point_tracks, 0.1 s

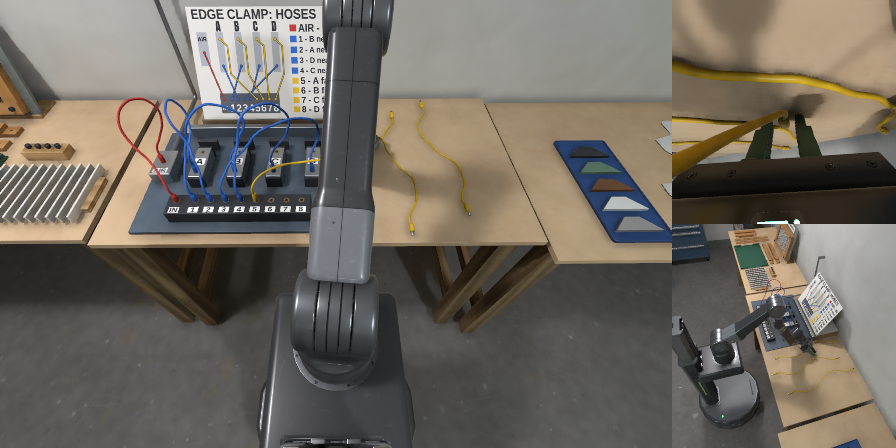R 118 -265 1011, 45 -4 89, -77 -53 37, 26. Base. Head 0 55. Camera 1514, 0 -57 -82
0: (356.7, 133.4, 0.905)
1: (377.0, 144.4, 1.003)
2: (365.6, 138.3, 1.020)
base: (0.000, 0.000, 0.000)
head: (-0.001, 0.960)

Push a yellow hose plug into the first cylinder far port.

0: (356.8, 133.4, 0.904)
1: (373.8, 142.6, 1.008)
2: (368.8, 139.9, 1.015)
